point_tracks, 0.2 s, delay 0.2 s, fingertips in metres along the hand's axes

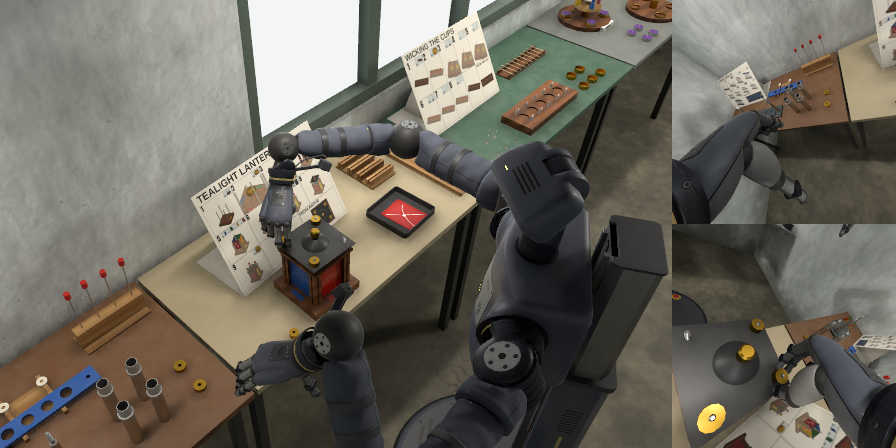R -122 34 1535, 0 71 70, -14 70 -70, 19, tips 15 30 124, 24 64 126, 6 65 125, -10 40 66, -21 39 60. L -93 270 1065, 0 71 70, 97 18 -18, 96, tips 15 12 123, 21 -106 124, 4 -106 125, -13 -107 122, -28 -104 102. Base. Camera 1287, 0 -71 -70
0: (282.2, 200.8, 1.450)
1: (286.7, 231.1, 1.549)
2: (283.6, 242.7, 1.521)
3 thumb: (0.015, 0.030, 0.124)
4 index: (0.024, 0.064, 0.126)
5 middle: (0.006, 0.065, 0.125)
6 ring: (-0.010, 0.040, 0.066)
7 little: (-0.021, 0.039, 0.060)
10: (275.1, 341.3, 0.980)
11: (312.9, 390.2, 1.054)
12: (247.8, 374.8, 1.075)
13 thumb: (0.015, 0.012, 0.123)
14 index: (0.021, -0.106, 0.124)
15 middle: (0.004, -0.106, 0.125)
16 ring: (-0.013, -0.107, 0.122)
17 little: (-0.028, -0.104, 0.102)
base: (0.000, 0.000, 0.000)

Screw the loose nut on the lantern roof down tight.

0: (282.1, 200.7, 1.451)
1: (286.8, 233.6, 1.543)
2: (283.4, 240.0, 1.527)
3 thumb: (0.016, 0.038, 0.122)
4 index: (0.023, 0.061, 0.124)
5 middle: (0.006, 0.060, 0.123)
6 ring: (-0.010, 0.040, 0.063)
7 little: (-0.020, 0.039, 0.057)
10: (275.0, 341.2, 0.981)
11: (312.8, 390.1, 1.054)
12: (247.7, 374.8, 1.075)
